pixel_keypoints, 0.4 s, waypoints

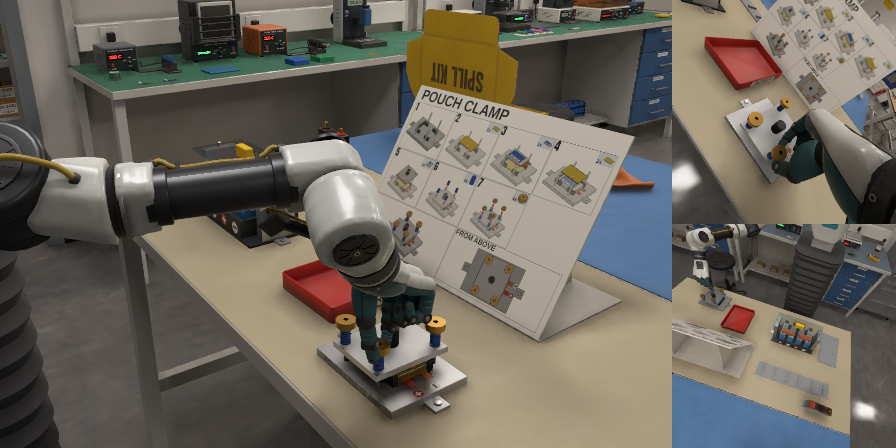R 53 139 788, 0 92 39, 52 -34 78, 12, tips 14 27 125, 17 62 125, 7 45 69, -10 41 62, -21 40 56. Base. Camera 514, -1 -92 -40

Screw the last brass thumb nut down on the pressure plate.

R545537500536686496552663503t500495500i500506500m500500499r500500500l500500500 B500500500
